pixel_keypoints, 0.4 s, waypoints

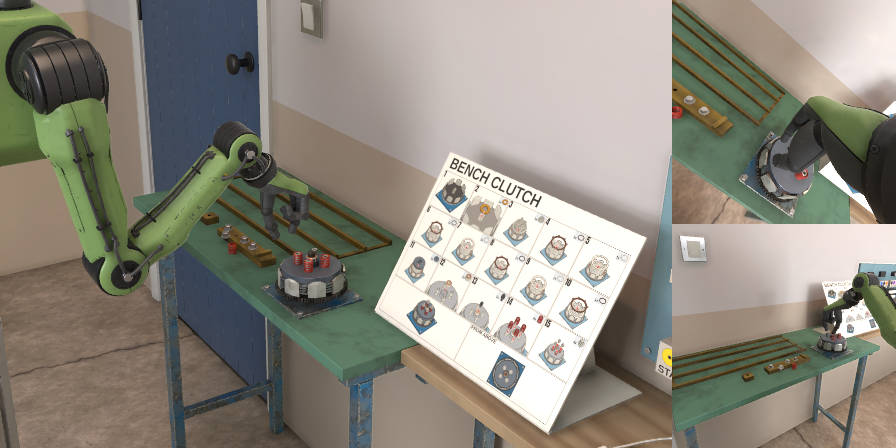R -97 10 1802, 0 91 41, 77 -26 58, 12, tips 15 28 124, 15 66 126, 7 43 74, -10 40 66. Base. Camera 844, 1 -92 -40

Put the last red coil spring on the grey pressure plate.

R446417501442509502453504500t500500500i500500500m500499500r500500500 B487499615
